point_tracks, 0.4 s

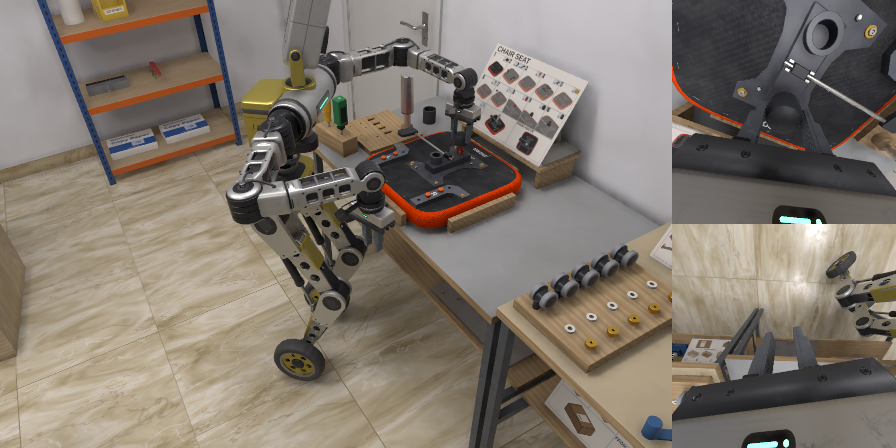R 96 50 1405, 8 77 63, -69 -41 60, 26. L 428 -299 1871, 8 78 63, -68 -42 60, 47. Base. Camera 1127, -7 -78 -62
0: (370.3, 205.5, 1.329)
1: (379.0, 246.5, 1.391)
2: (365.8, 238.7, 1.419)
10: (462.4, 103.8, 1.796)
11: (452.1, 132.7, 1.891)
12: (468.1, 138.9, 1.851)
base: (0.000, 0.000, 0.000)

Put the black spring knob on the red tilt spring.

0: (370.2, 205.5, 1.329)
1: (378.9, 246.5, 1.391)
2: (365.8, 238.7, 1.419)
10: (462.4, 104.8, 1.799)
11: (453.2, 134.1, 1.891)
12: (466.8, 139.5, 1.856)
